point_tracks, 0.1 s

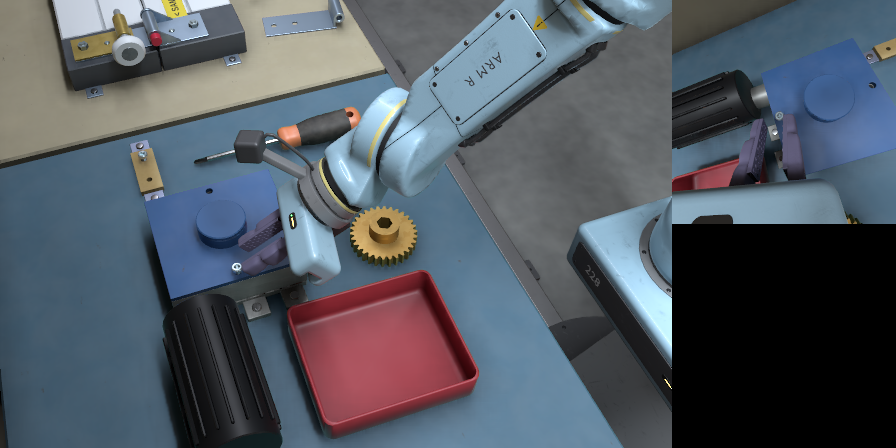R -86 21 765, -77 50 40, -19 -77 60, 20. Camera 698, 0 -62 -78
0: (342.0, 182.7, 0.718)
1: (253.9, 259.1, 0.753)
2: (249.2, 228.6, 0.777)

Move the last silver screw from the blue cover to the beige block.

0: (330.6, 190.9, 0.726)
1: (243.9, 266.1, 0.761)
2: (239.6, 235.7, 0.785)
